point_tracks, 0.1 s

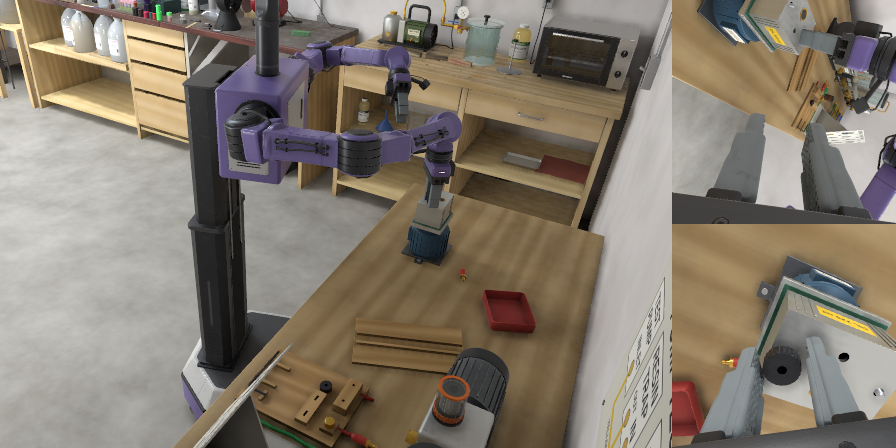R 264 -68 1530, -5 85 53, -9 -53 84, 34. L 202 -329 1682, 2 92 -38, 10 -38 -92, 30. Base. Camera 934, 6 -85 -53
0: (437.1, 159.0, 1.467)
1: (433.0, 203.3, 1.507)
2: (428.4, 193.7, 1.553)
10: (398.8, 82.1, 1.729)
11: (403.1, 109.9, 1.659)
12: (399.6, 119.3, 1.705)
base: (0.000, 0.000, 0.000)

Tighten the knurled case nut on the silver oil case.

0: (437.2, 158.9, 1.467)
1: (433.0, 203.3, 1.507)
2: (428.4, 193.8, 1.553)
10: (398.8, 82.1, 1.729)
11: (403.1, 110.0, 1.660)
12: (399.6, 119.3, 1.706)
